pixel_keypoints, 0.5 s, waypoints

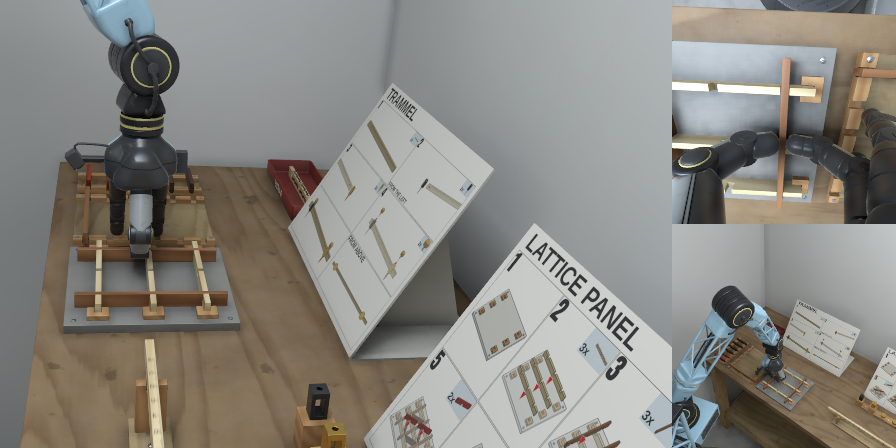R -290 36 1290, -10 93 35, -23 -37 90, 6, tips 0 -17 159, 30 97 176, 0 12 160, -30 96 176. Camera 569, 11 -92 -38

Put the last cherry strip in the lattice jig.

R305420500303542496303529504t500496499i500527482m500507500r500527483
